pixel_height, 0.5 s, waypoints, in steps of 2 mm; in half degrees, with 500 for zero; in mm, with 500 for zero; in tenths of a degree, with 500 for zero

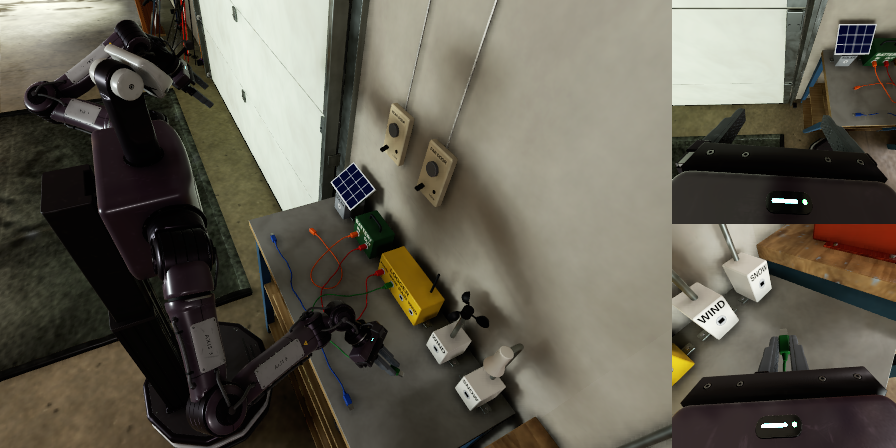R 220 980 418, 72 59 -37, -45 -1 -89, 15. L -394 676 1217, 58 77 25, 35 4 -94, 110. Base. Camera 1909, 5 73 69, 100 -7 0

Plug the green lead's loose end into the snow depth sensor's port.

R428398461500437499485 L206093616
